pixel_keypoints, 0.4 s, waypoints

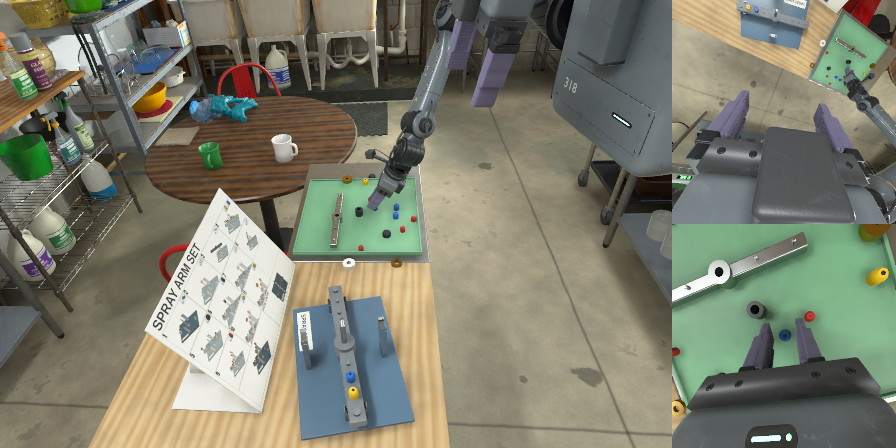R 116 -69 1345, -41 62 67, 26 -62 74, 33. L 182 -199 593, -9 70 71, -14 -71 69, 94. Base. Camera 1687, -8 -77 -63

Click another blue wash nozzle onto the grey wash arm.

R556430505536472514537467496 L663141500 B500500500
